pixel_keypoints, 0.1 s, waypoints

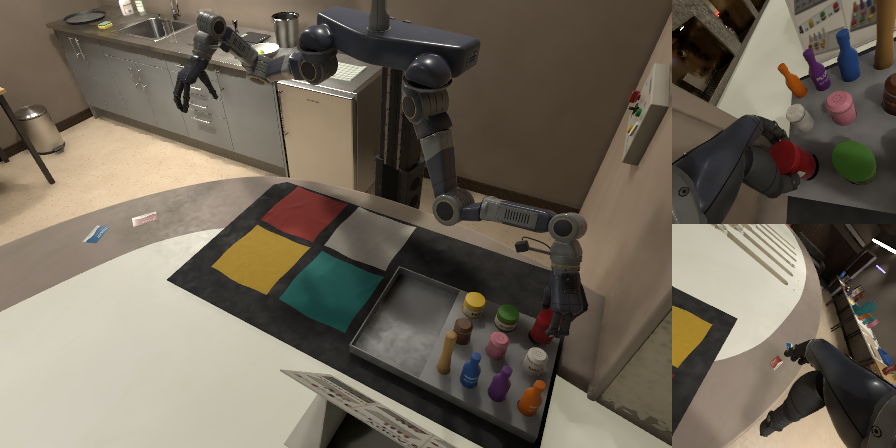R -441 -395 1357, 4 74 67, -69 50 -52, 96, tips 15 -12 123, 21 106 124, 4 106 125, -13 107 122, -28 104 102. L 519 237 1023, 4 74 67, 7 -67 74, 45, tips 16 -16 125, 24 -76 125, 6 -76 125, -10 -43 56, -22 -42 50. Base. Camera 989, -4 -74 -67

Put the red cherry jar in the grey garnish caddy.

R354262500379308500348327500 L726597500707631495713657506t501479496i499511498m500510497r500501501l500500500 B500500500
